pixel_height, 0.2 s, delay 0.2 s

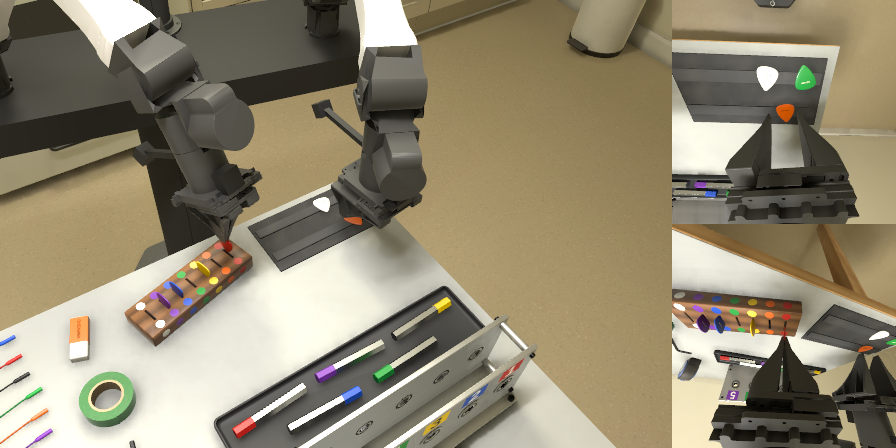R -119 649 535, 36 88 -30, 64 0 77, 1. L 66 674 624, 1 100 -1, 74 0 67, 36. Camera 709, 5 76 65, 100 -6 0

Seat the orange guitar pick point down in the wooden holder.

R222235059500500500499 L350208023501500500499
